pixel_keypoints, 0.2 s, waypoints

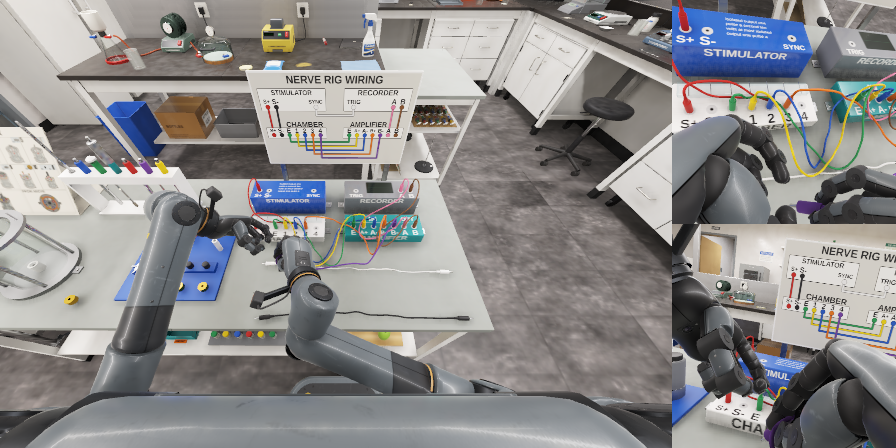R -141 80 581, -51 20 84, 9 -95 29, 0, tips 13 40 122, 23 46 122, 6 59 125, -14 43 56. L -178 59 593, 69 69 22, -3 33 -94, 9, tips 17 -28 108, 26 -64 109, 6 -44 75, -13 -40 67. Base. Head 0 52. Camera 663, 0 -62 -79

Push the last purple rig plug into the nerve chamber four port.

R461538500t506518493i500496498m500487494r500500500 L393483499428536508430529496t500500500i500500500m500500499r500500500
